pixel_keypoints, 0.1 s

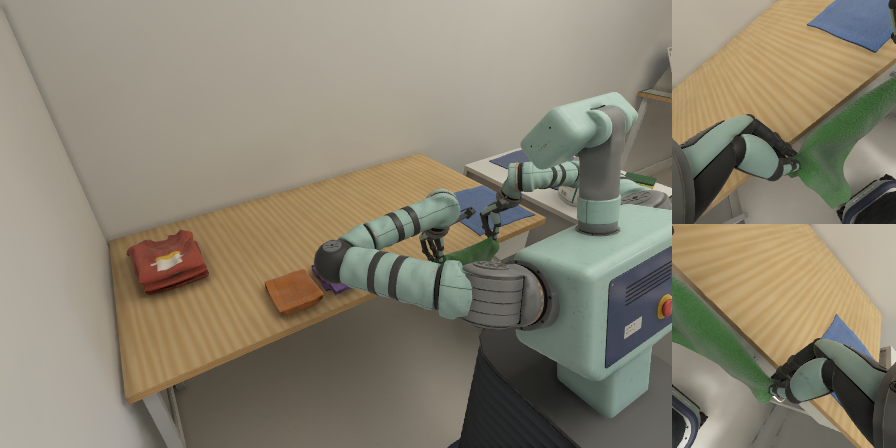R 455 34 1142, 16 95 26, -44 -16 88, 0, tips 13 32 105, 18 44 106, 5 43 105. L 274 94 1060, 35 87 34, 45 17 -88, 0, tips 14 -30 105, 18 -44 106, 4 -43 104. Base. Camera 1523, -4 -84 -55

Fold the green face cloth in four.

R651456500t505535480i497477487m499489493 L588492500t503465480i496524486m501508494 B500500500
